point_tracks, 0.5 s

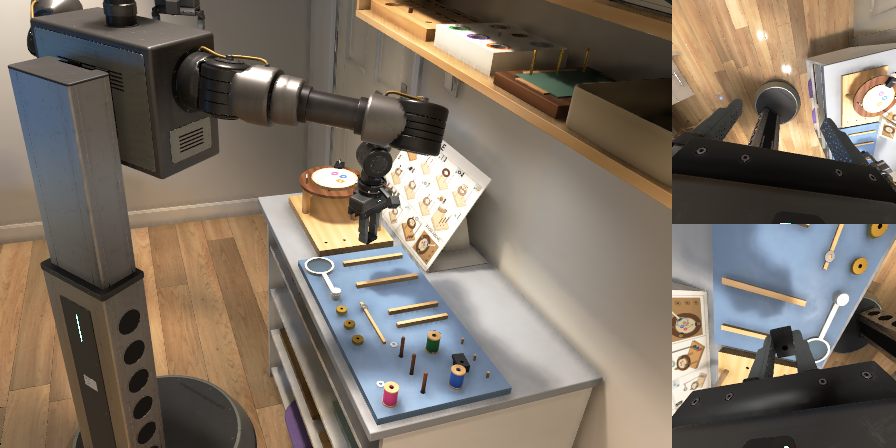R 80 28 1526, -4 87 50, -68 34 -65, 25. L -431 -508 1700, -5 86 50, 99 11 -9, 110. Base. Camera 930, 5 -86 -50
0: (370.4, 191.4, 1.466)
1: (373.0, 231.2, 1.541)
2: (361.1, 237.6, 1.512)
10: (175.6, -6.0, 1.639)
11: (202.0, 41.4, 1.693)
12: (156.7, 37.7, 1.706)
base: (0.000, 0.000, 0.000)

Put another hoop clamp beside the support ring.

0: (348.9, 163.9, 1.556)
1: (347.6, 203.9, 1.624)
2: (344.9, 207.2, 1.607)
10: (175.6, -6.1, 1.639)
11: (202.0, 41.4, 1.693)
12: (156.6, 37.7, 1.705)
